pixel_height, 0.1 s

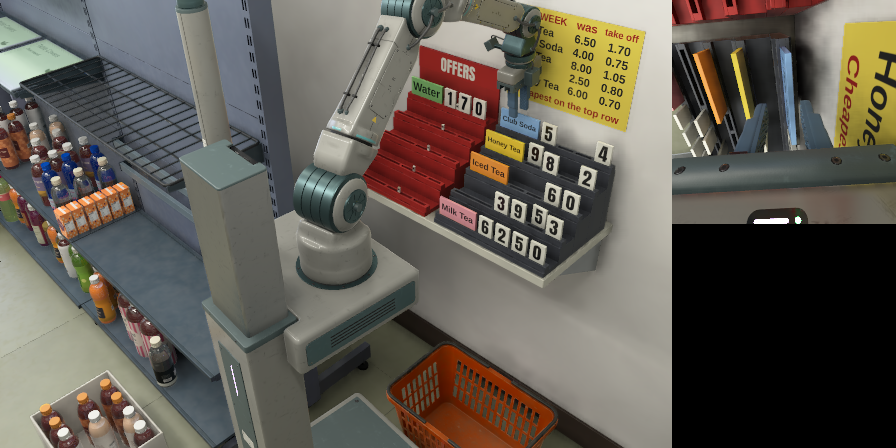R 388 770 1502, 8 99 6, 74 -10 67, 33. Base. Camera 1016, -4 58 81, 100 7 0

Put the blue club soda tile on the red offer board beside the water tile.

R518108243500500500500 B500500500
